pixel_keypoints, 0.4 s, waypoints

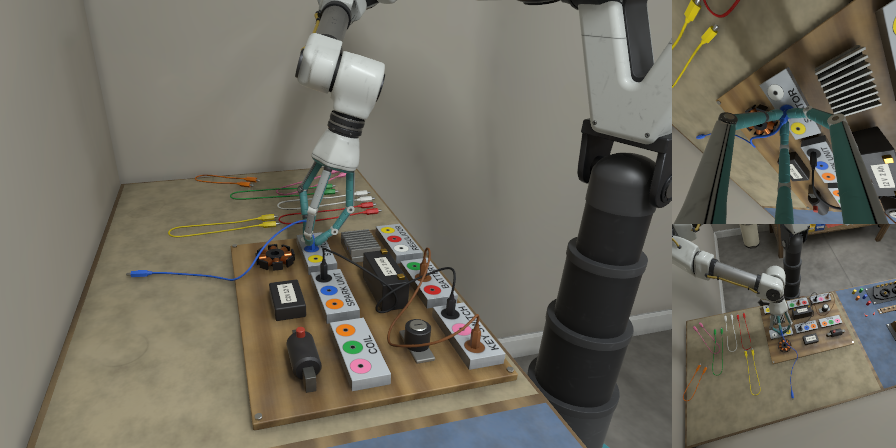R -45 25 928, -29 89 36, 66 45 -60, 6, tips 0 -8 199, 9 6 200, -8 6 199. Base. Camera 474, 0 -90 -44

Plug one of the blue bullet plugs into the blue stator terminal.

R493428499468511503481525496t500496499i505503499m495502499 B500500500
